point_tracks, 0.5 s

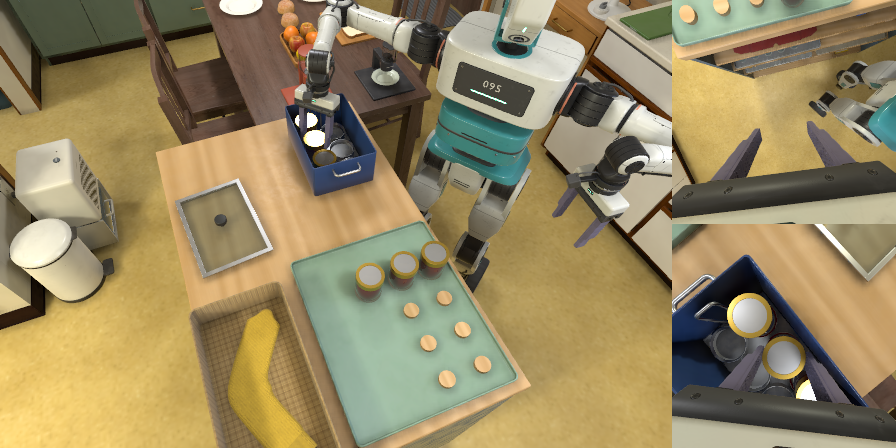R -66 -269 1376, -7 69 72, -89 -37 26, 73. L 584 9 1082, 0 57 82, -29 -79 54, 84. Base. Camera 1068, 0 -57 -82
0: (315.8, 105.3, 1.289)
1: (327.3, 143.3, 1.364)
2: (301.5, 134.0, 1.388)
10: (591.9, 196.8, 0.984)
11: (556.5, 210.4, 1.111)
12: (580.7, 243.4, 1.054)
base: (0.000, 0.000, 0.000)

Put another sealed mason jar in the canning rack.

0: (315.9, 105.6, 1.289)
1: (329.5, 144.2, 1.363)
2: (299.6, 133.3, 1.391)
10: (591.8, 196.9, 0.984)
11: (556.4, 210.5, 1.111)
12: (580.7, 243.4, 1.054)
